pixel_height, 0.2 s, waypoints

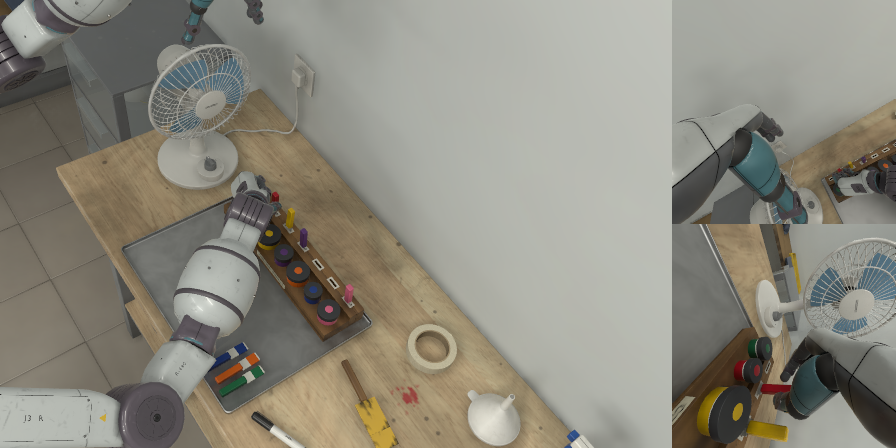R -8 1264 1026, 54 71 45, -58 -7 81, 10, tips 22 37 153, 24 79 155, 9 54 88. L -116 790 1045, 0 100 -1, -80 0 -60, 119, tips 21 14 152, 30 -130 154, 6 -130 154. Base. Camera 1371, 9 79 60, 99 -12 0

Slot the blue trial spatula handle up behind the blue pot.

R263201130501507509501t500500500m500500503 L222023581 B500500500
